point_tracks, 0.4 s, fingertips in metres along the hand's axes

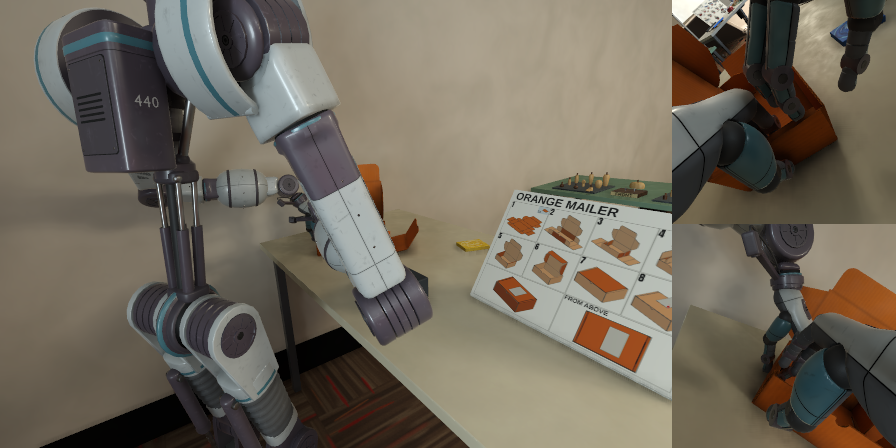R -54 48 1230, 3 76 65, -5 -65 76, 56, tips 21 20 153, 31 98 155, 6 96 154. L -58 69 1340, 8 94 32, -98 3 18, 3, tips 22 -48 151, 32 -72 154, 6 -72 152. Base. Camera 481, -9 -95 -29
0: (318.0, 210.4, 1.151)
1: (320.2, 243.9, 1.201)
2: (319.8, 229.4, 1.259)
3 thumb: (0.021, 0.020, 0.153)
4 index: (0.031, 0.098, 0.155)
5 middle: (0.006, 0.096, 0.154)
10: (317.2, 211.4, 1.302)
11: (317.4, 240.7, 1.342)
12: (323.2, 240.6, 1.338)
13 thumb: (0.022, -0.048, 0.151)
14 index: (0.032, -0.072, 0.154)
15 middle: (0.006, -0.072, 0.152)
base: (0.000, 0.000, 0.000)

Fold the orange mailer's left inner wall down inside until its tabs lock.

0: (319.2, 215.4, 1.166)
1: (321.9, 248.1, 1.212)
2: (321.8, 237.2, 1.261)
3 thumb: (0.022, 0.020, 0.153)
4 index: (0.028, 0.083, 0.154)
5 middle: (0.006, 0.095, 0.154)
10: (316.9, 211.9, 1.302)
11: (317.5, 241.2, 1.342)
12: (322.5, 241.1, 1.338)
13 thumb: (0.024, -0.053, 0.149)
14 index: (0.030, -0.063, 0.150)
15 middle: (0.006, -0.066, 0.149)
